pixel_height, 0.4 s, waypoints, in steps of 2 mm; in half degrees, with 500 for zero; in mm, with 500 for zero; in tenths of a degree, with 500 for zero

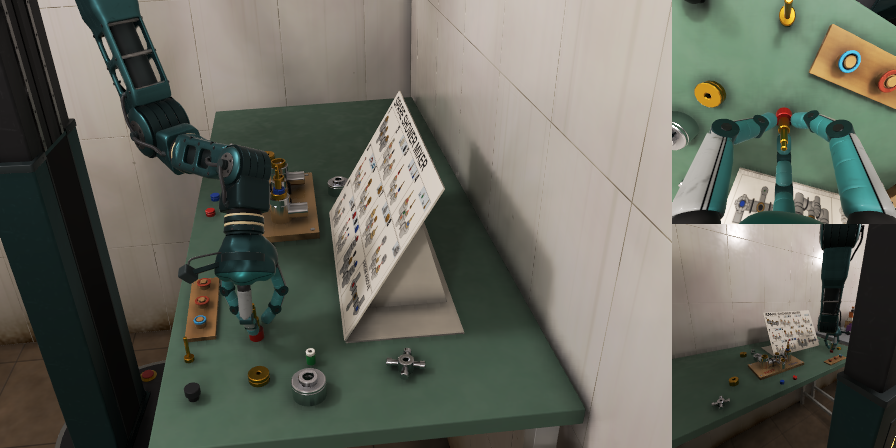R -161 656 840, 0 100 0, 4 0 100, 21, tips 0 -19 152, 16 9 153, -16 9 152. Base. Camera 1544, -2 50 87, 100 5 0

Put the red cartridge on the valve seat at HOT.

R254318444499500500479t500507500i492495500m506496500 B500500500
